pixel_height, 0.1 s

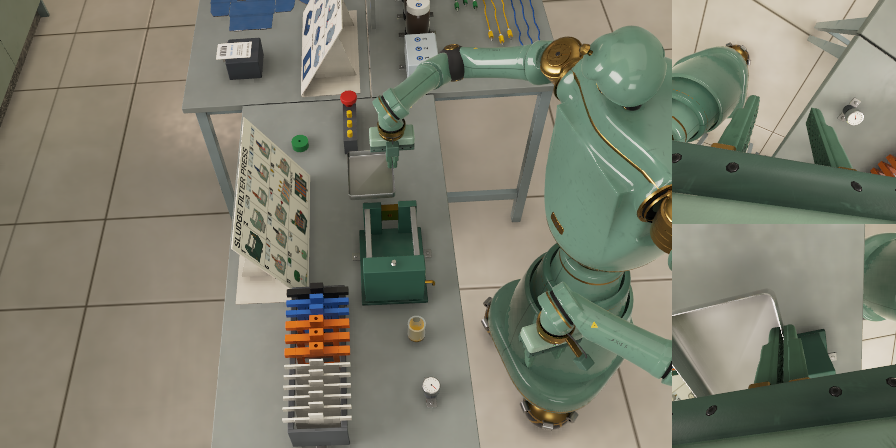R 45 1403 1185, 1 100 2, 100 -1 2, 2. L 326 1343 598, -1 100 0, -96 -1 -27, 50. Base. Camera 1584, -6 81 58, 100 7 0

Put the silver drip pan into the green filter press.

R413170190500501499498 L542355241500500500500 B500500500
